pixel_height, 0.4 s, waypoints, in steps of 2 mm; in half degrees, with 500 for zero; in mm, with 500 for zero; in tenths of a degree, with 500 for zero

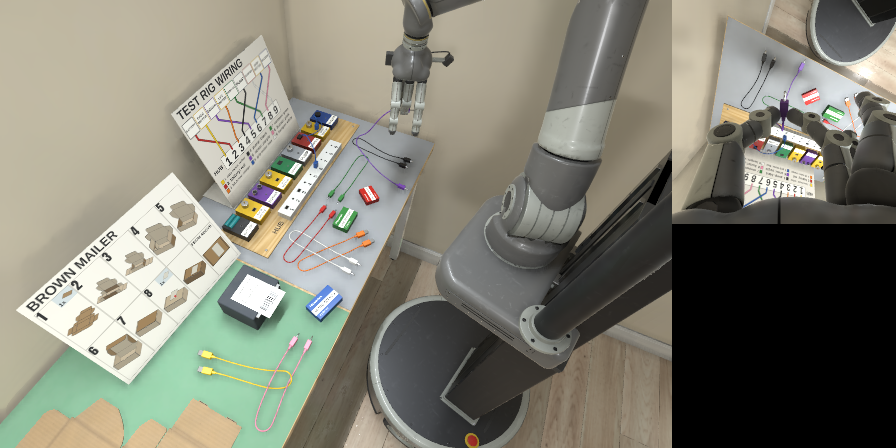R 190 691 896, 0 100 0, -9 0 -100, 7, tips 0 -17 176, 30 100 174, 0 14 178, -30 100 174. Base. Camera 1777, 0 82 58, 100 0 0

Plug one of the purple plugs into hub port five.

R361115493499470501493t500505498i500500500m500493498r500500500 B500500500
